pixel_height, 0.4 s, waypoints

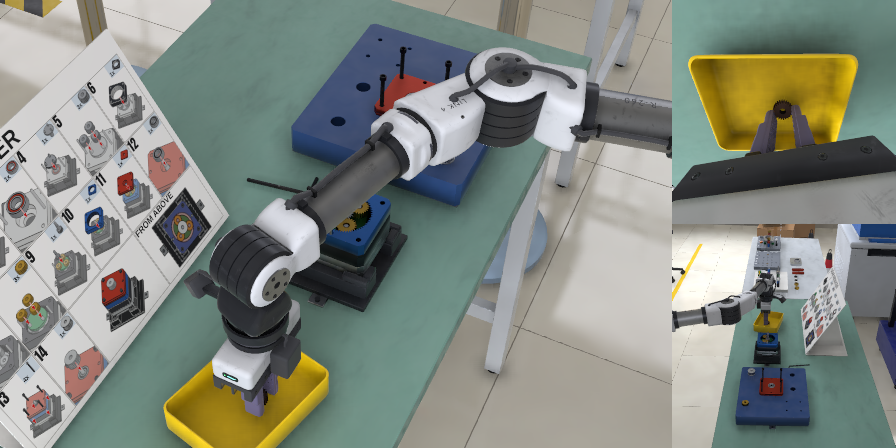R -79 994 656, 0 100 -1, 45 1 89, 22. Camera 1024, 0 73 68, 100 -1 0

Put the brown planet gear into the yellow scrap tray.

R261400017500500500478
